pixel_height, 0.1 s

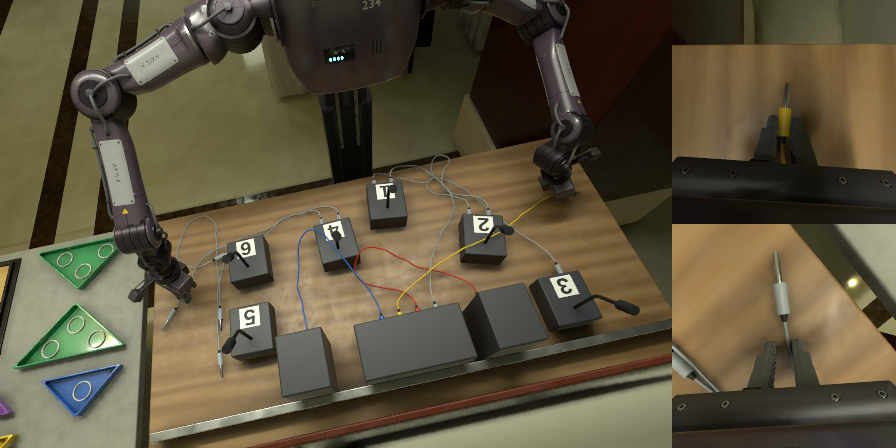R -506 961 300, -10 98 -19, -89 0 46, 18. L 565 961 575, 50 86 4, 8 0 -100, 13. Base. Camera 976, -8 88 46, 100 9 0

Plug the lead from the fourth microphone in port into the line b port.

R181295020500500501510 L562192014500500500494 B500500500
